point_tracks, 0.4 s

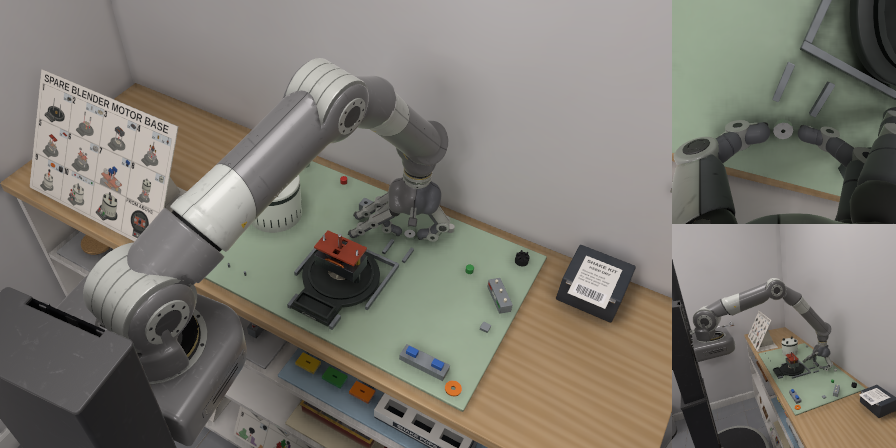R 167 25 1589, -1 68 73, -98 -15 12, 34, tips 0 -30 158, 30 125 157, 0 27 160, -30 122 159. Base. Camera 1197, -2 -68 -73
0: (413.3, 196.8, 1.501)
1: (420.0, 235.6, 1.586)
2: (396.6, 232.2, 1.592)
3: (0.000, -0.030, 0.158)
4: (0.030, 0.125, 0.157)
5: (0.000, 0.027, 0.160)
6: (-0.030, 0.122, 0.159)
base: (0.000, 0.000, 0.000)

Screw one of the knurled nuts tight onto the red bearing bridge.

0: (413.2, 197.7, 1.503)
1: (419.9, 236.5, 1.588)
2: (396.6, 233.0, 1.594)
5: (0.000, 0.028, 0.160)
6: (-0.030, 0.125, 0.156)
